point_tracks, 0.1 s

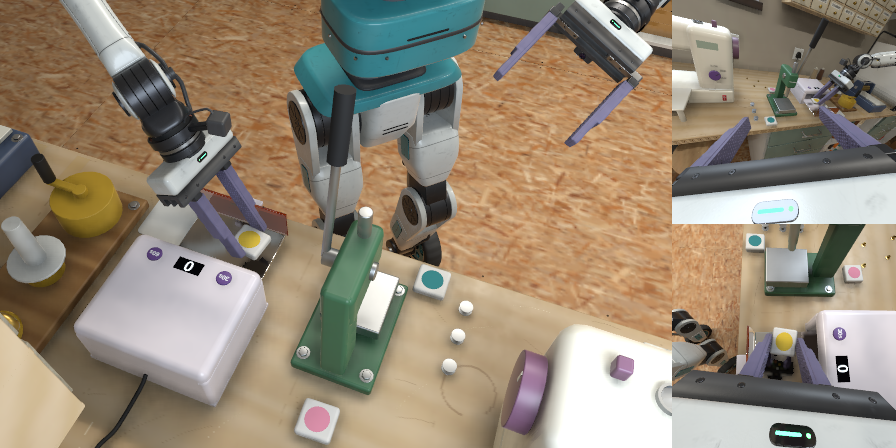R -134 19 874, 41 72 56, -50 69 -52, 45. L 289 -171 831, -69 71 -12, -72 -69 5, 128. Camera 1643, 1 -60 -80
0: (202.6, 173.9, 0.806)
1: (257.6, 220.5, 0.891)
2: (232.5, 250.9, 0.857)
10: (592.2, 45.8, 0.845)
11: (499.9, 67.6, 0.834)
12: (576.7, 138.5, 0.827)

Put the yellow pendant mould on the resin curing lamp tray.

0: (198.8, 181.4, 0.818)
1: (251.2, 228.4, 0.901)
2: (230.2, 254.4, 0.872)
10: (592.2, 45.9, 0.845)
11: (500.0, 67.8, 0.834)
12: (576.7, 138.6, 0.827)
